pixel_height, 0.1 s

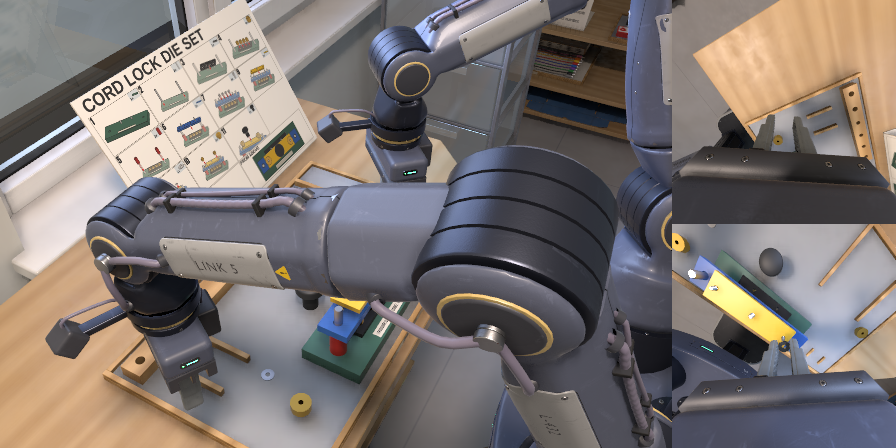R 76 582 674, 0 100 0, -25 0 97, 16. L -159 579 388, 0 100 0, -51 -1 86, 25. Base. Camera 740, 0 67 74, 100 0 0

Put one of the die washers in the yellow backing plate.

R393215147500496500494 L184384161 B500500500
